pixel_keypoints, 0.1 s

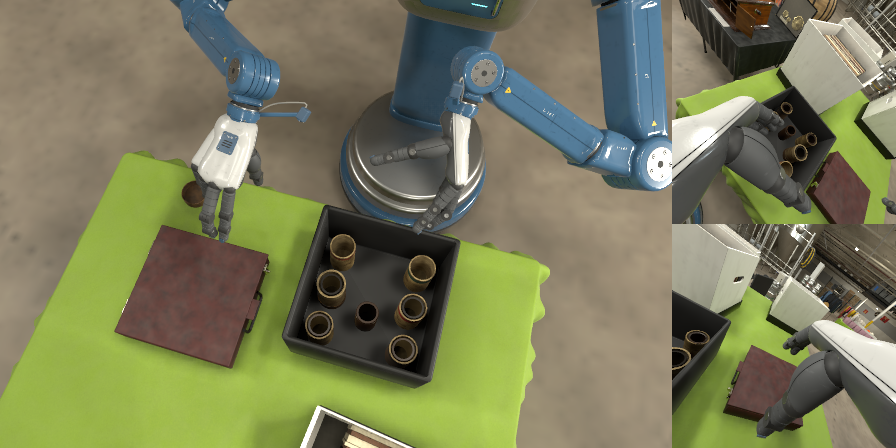R -209 -41 1089, -7 58 81, -42 72 -56, 136, tips 21 -16 175, 34 149 177, 9 149 178, -14 57 94, -30 56 85. L 131 -64 1039, -80 47 38, -55 -82 -14, 136, tips 21 15 175, 30 -148 177, 6 -149 178, -18 -150 173, -40 -147 146. Camera 1298, 0 -37 -93

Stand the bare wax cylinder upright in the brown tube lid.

R400417494425439494386513492t500500500i500500500r500500500l500500500 L614407500542404500583499500
